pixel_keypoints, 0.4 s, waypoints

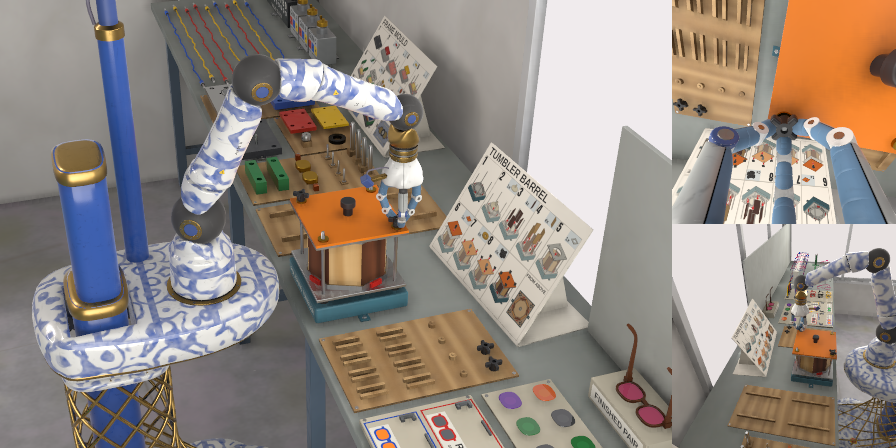R 140 -15 2154, 0 85 53, 0 -53 85, 12, tips 0 -18 146, 16 9 147, -6 3 146. Base. Camera 1349, 0 -85 -53

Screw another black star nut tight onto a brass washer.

R565416500563493501564484498t500522488i472484480m524485479 B500500500
